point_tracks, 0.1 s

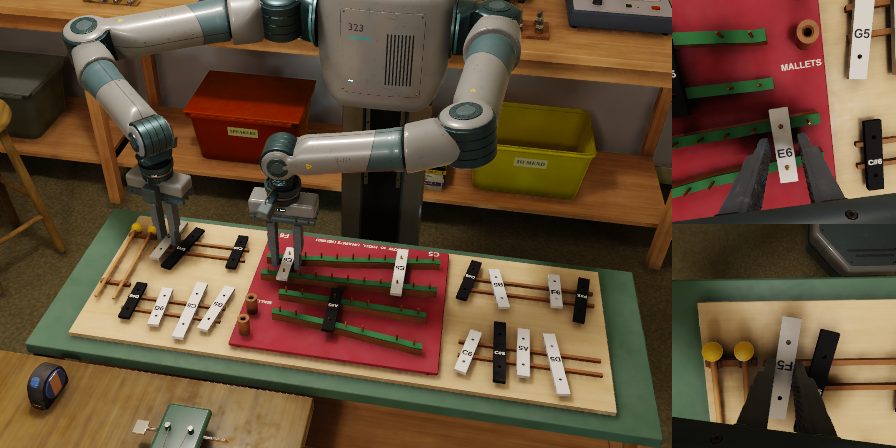R -365 28 1627, -1 77 63, 94 22 -26, 21. L -101 75 1533, -1 77 64, -98 -12 13, 35. Base. Camera 1909, 1 -77 -64
0: (160.1, 191.6, 1.551)
1: (159.6, 233.6, 1.632)
2: (176.4, 237.8, 1.621)
10: (283.4, 214.1, 1.456)
11: (272.7, 257.8, 1.537)
12: (298.8, 261.1, 1.529)
base: (0.000, 0.000, 0.000)

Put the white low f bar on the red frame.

0: (159.7, 189.8, 1.548)
1: (163.3, 233.0, 1.626)
2: (171.6, 235.0, 1.621)
10: (283.5, 212.2, 1.455)
11: (272.6, 256.1, 1.535)
12: (298.8, 259.4, 1.527)
